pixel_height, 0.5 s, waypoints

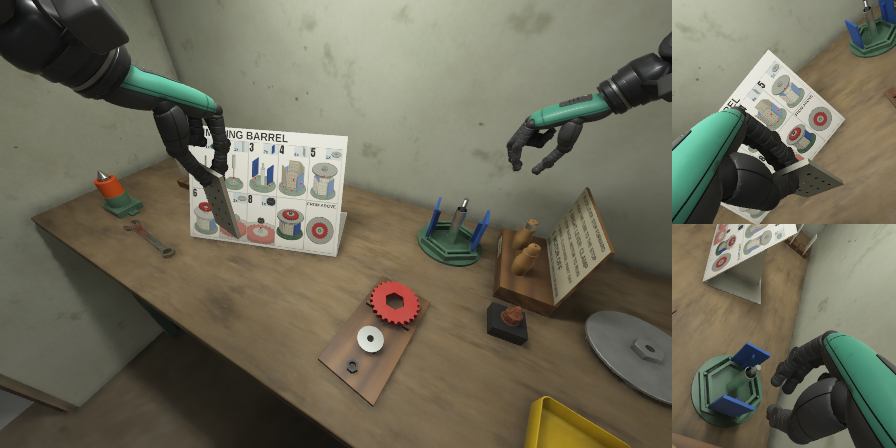R 382 237 453, -2 100 1, -81 -2 58, 17, tips 15 31 124, 23 63 126, 7 63 125, -10 40 66, -21 39 59. L -171 172 305, 0 100 1, -50 1 -86, 1, tips 14 -38 125, 23 -52 126, 7 -55 126, -10 -43 56, -22 -42 51. Base. Head 0 36. Camera 498, 0 65 76, 100 0 0

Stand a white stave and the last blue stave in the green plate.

R528165260500500500501t500500500i500500500m500499500r500500499l500500500 L211172326500500500499t504486495i499510496m499505497r500500500l500500500 B504495381
